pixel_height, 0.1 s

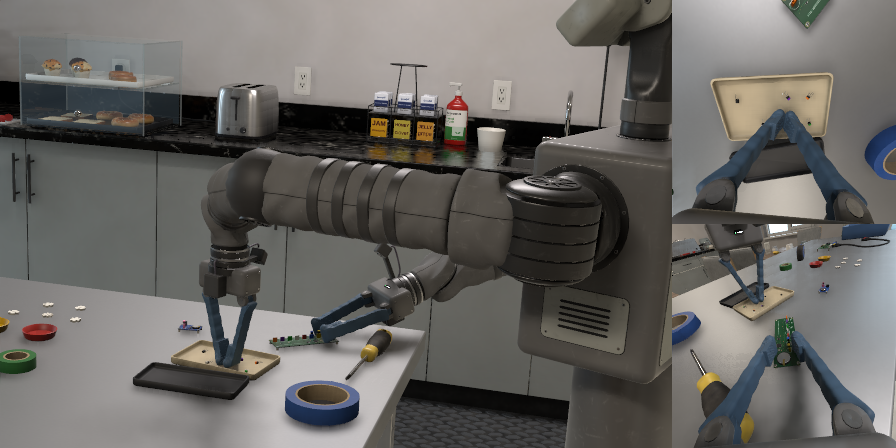R 8 590 1723, -86 33 -39, -41 0 91, 24. L -150 598 1574, 1 100 -1, 81 -1 -59, 0. Camera 615, 1 22 97, 100 -5 0

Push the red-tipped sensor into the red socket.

R323328025 L227358016500500500515
